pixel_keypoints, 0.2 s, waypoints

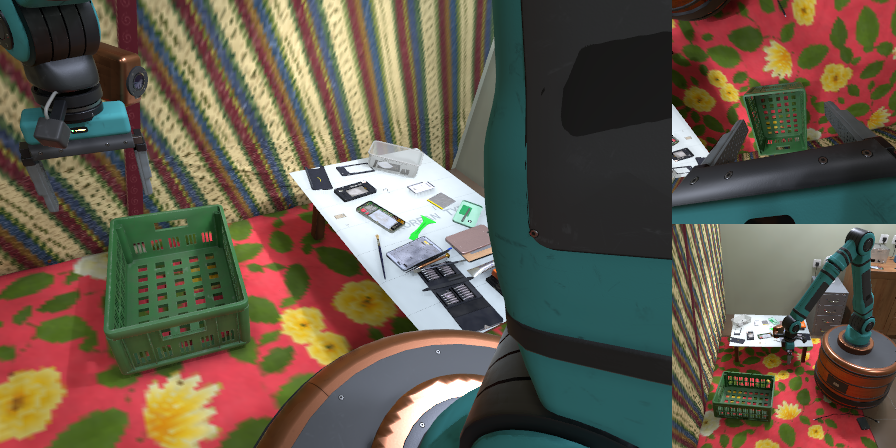R -330 -44 559, -10 78 62, -88 23 -42, 107. Camera 903, 10 -78 -62

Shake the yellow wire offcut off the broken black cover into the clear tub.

R321327696370420664294441681
